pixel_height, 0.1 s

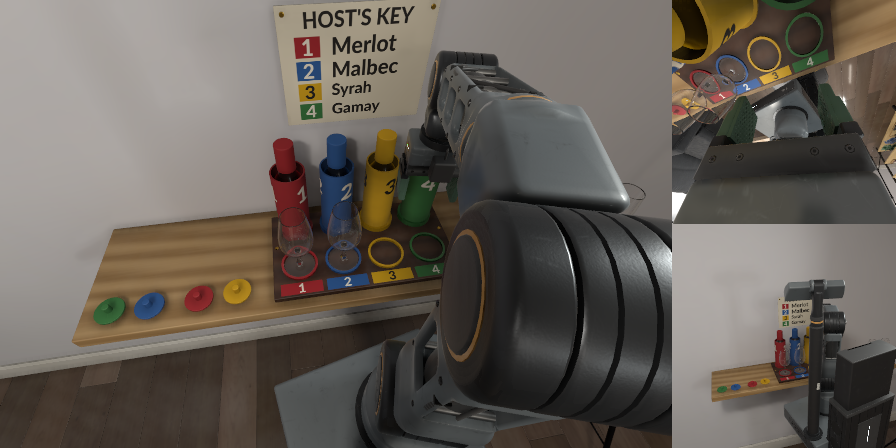R 159 384 396, -1 100 -1, 100 1 -6, 77. Base. Camera 592, 0 77 64, 100 0 0

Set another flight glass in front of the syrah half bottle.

R454187204500518499500 B500500500
